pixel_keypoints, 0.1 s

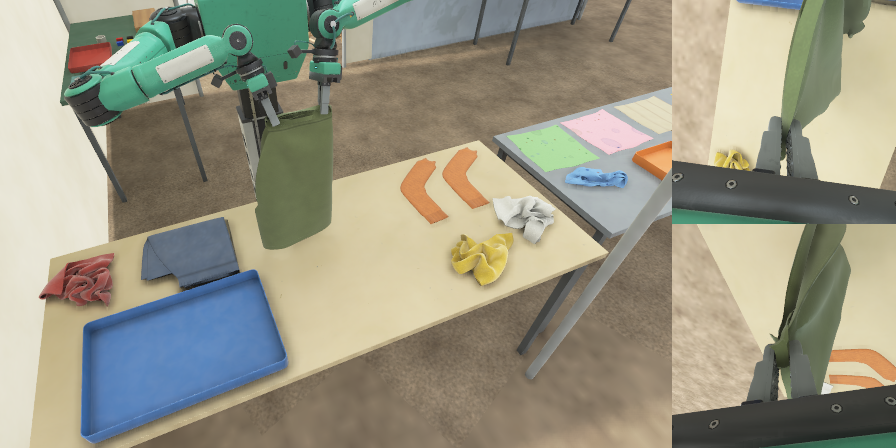R -164 -276 1083, 35 80 49, -25 -42 87, 11. L -35 -315 1117, -5 92 40, -39 -38 84, 6. Base. Camera 1870, -2 -70 -72

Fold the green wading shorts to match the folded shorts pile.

R417277499438345503437342496 L488258500485326503489329497 B500500500
